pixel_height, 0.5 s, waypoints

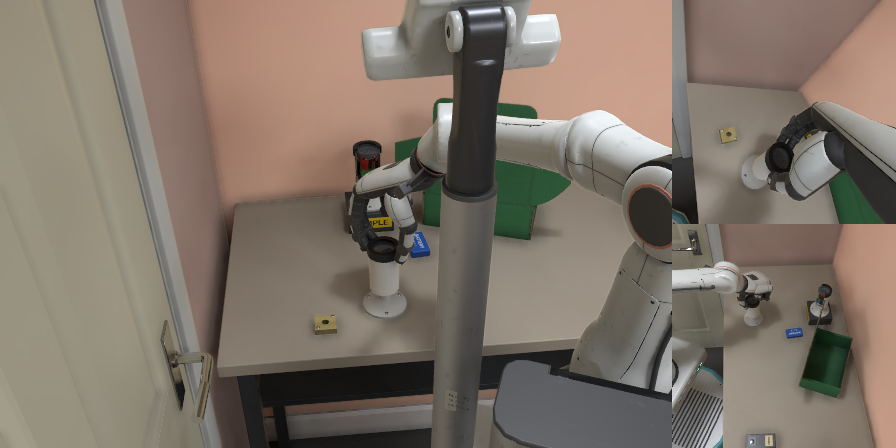R 50 718 990, 0 100 -1, -72 1 70, 51, tips 21 29 176, 34 102 178, 9 101 178, -14 58 81, -31 59 73. Base. Camera 854, -3 56 83, 100 5 0

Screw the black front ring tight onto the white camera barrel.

R383244138502550499485t503530493i498485497m500487496r500503498l500501499 B500500500
